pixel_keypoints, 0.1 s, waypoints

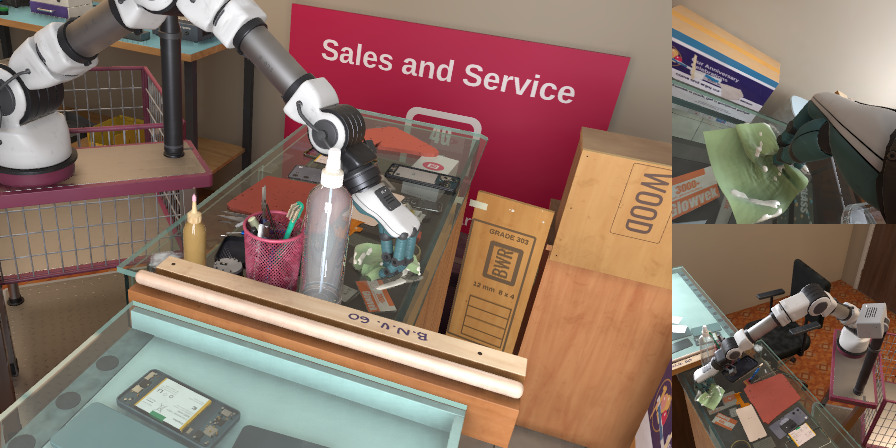R 91 68 997, -5 89 45, 82 30 -50, 0, tips 15 41 126, 23 52 126, 4 49 127, -13 47 121. Camera 1441, 10 -87 -48

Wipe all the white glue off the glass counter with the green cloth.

R552456505540553504551559504t500515495i497490497m501494497r500500500
